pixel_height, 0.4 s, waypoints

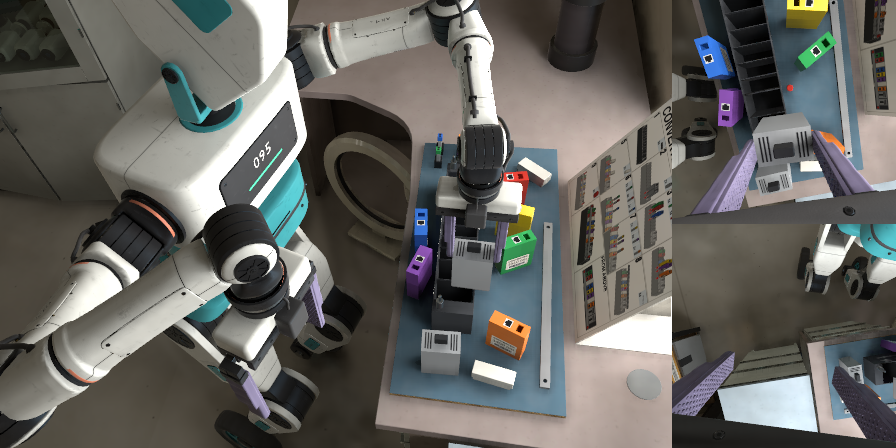R -146 726 352, 0 100 0, 48 0 88, 128. L 140 914 637, 1 100 0, 97 -1 -24, 70. Base. Camera 1138, -9 78 62, 99 11 0

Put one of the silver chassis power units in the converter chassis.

R287360412 L456259195500494501486 B500500500
